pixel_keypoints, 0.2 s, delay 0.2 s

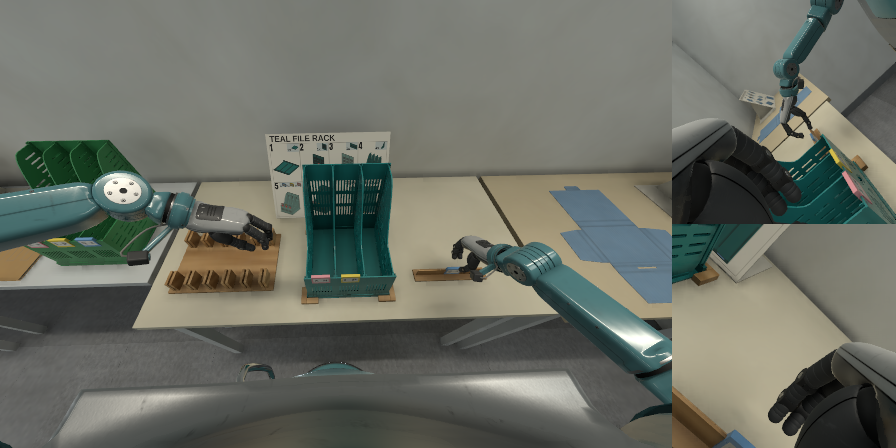R 365 112 660, 0 60 80, -4 -80 60, 26, tips 15 27 124, 21 67 126, 4 68 126. L -169 45 479, 31 52 80, -95 26 20, 18, tips 15 -31 124, 21 -63 125, 4 -63 125. Base. Camera 680, 0 -60 -80

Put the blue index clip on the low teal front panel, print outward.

R639529527623573520616548527t500500500i500500500m500500500 L380483501t500500500i500501500m500501500 B500500500
